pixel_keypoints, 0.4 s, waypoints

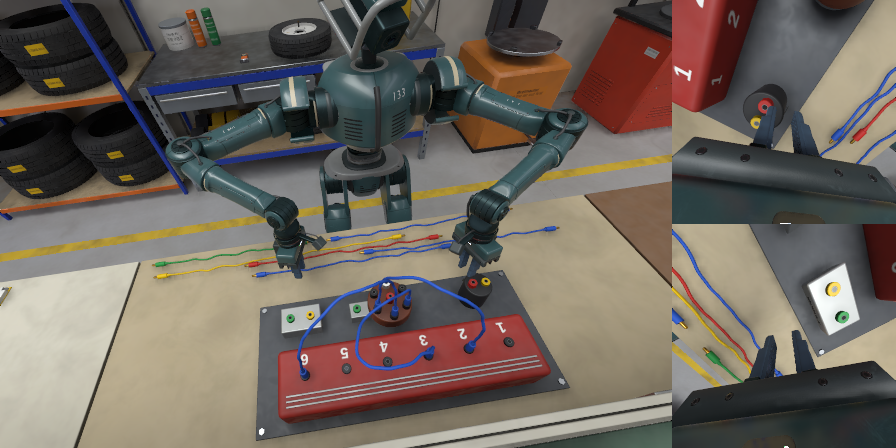R -101 127 835, 11 73 68, -15 69 -71, 23. L 345 115 792, 7 73 68, -38 -61 70, 23. Base. Camera 832, -8 -64 -76

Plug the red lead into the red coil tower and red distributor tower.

R444515571438546563436563566 L604493612608521602615537605
